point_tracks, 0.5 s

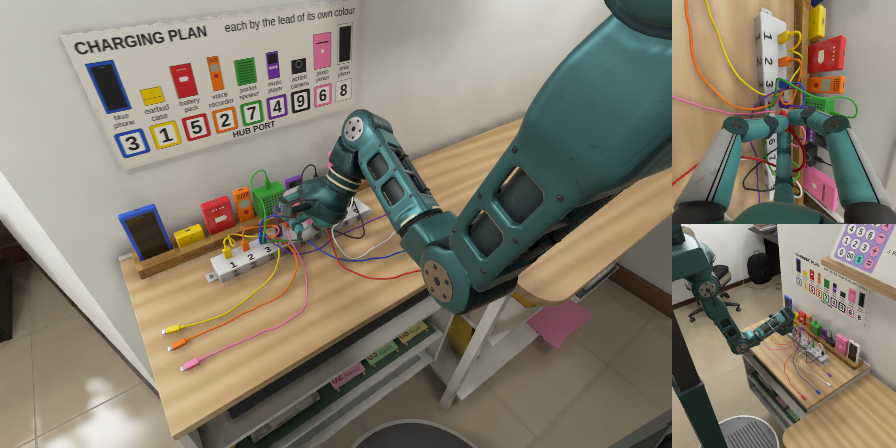R -86 -6 715, -59 31 75, -1 -93 37, 5, tips 0 -3 146, 12 7 151, -13 8 151. Base. Camera 592, 1 -74 -67
0: (326.5, 198.3, 0.626)
1: (292.1, 225.6, 0.710)
2: (292.5, 214.1, 0.720)
3: (0.000, -0.003, 0.146)
4: (0.012, 0.007, 0.151)
5: (-0.013, 0.008, 0.151)
base: (0.000, 0.000, 0.000)

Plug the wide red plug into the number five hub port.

0: (324.9, 199.6, 0.657)
1: (306.8, 226.7, 0.758)
2: (301.1, 212.4, 0.763)
3: (0.000, -0.002, 0.146)
4: (-0.023, -0.005, 0.123)
5: (0.022, -0.004, 0.124)
